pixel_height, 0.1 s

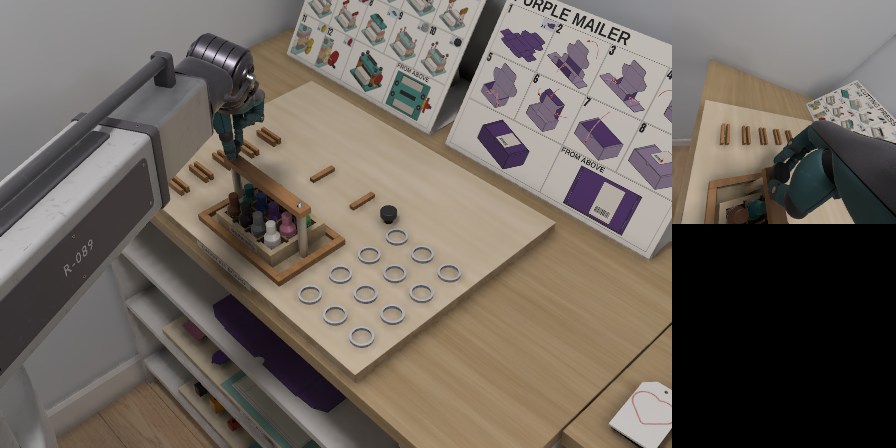R -182 719 991, 0 100 -2, -3 2 100, 19, tips 16 31 121, 25 64 123, 6 65 122, -8 29 64, -17 31 56. Base. Camera 868, -2 67 75, 100 3 0

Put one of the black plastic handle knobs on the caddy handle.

R231144149502556498485t504527487i496481494m500488495r500500498l501500502 B500500500
